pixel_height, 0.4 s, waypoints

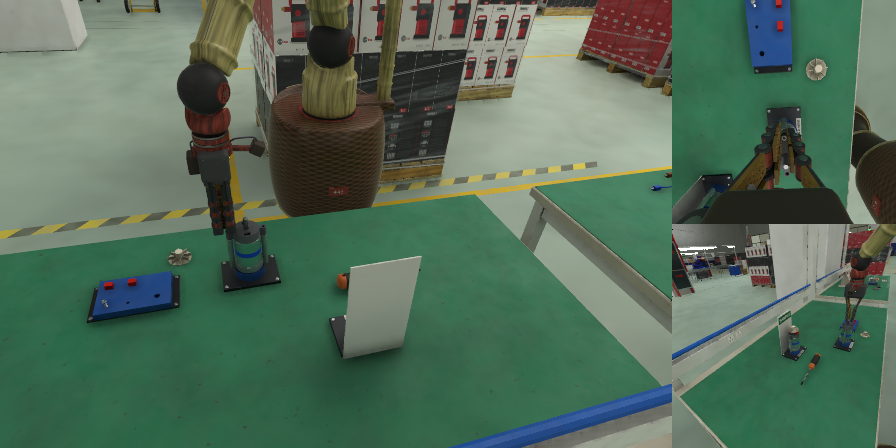R -207 527 691, 0 100 0, -26 0 97, 7. Base. Camera 677, 3 60 80, 100 -4 0

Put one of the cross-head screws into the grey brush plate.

R224221150500615500493 B500500500
